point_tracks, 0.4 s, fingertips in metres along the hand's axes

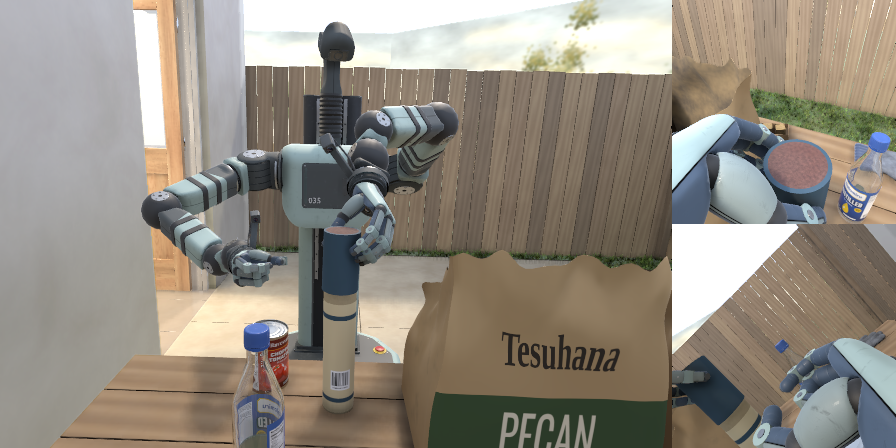R -94 67 680, 87 1 -49, -49 11 -86, 8, tips 15 24 91, 15 54 91, 5 37 62, -8 34 55. L 11 29 572, -58 73 -35, -67 -19 72, 45, tips 12 -8 104, 18 -66 105, 3 -66 105, -11 -63 102. Camera 408, 2 -97 -23
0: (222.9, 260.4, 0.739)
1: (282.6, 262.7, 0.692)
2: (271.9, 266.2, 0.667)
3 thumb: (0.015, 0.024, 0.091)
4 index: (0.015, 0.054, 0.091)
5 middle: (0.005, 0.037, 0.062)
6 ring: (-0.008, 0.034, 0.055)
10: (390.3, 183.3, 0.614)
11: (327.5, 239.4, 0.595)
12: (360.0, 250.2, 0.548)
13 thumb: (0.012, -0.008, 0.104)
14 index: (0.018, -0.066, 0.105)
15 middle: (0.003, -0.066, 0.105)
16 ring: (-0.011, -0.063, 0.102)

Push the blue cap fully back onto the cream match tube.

0: (223.0, 260.3, 0.739)
1: (282.7, 262.6, 0.692)
2: (272.0, 266.1, 0.667)
10: (389.7, 185.2, 0.614)
11: (331.1, 243.6, 0.592)
12: (356.2, 252.1, 0.555)
13 thumb: (0.013, -0.045, 0.095)
14 index: (0.017, -0.045, 0.100)
15 middle: (0.004, -0.053, 0.101)
16 ring: (-0.010, -0.058, 0.101)
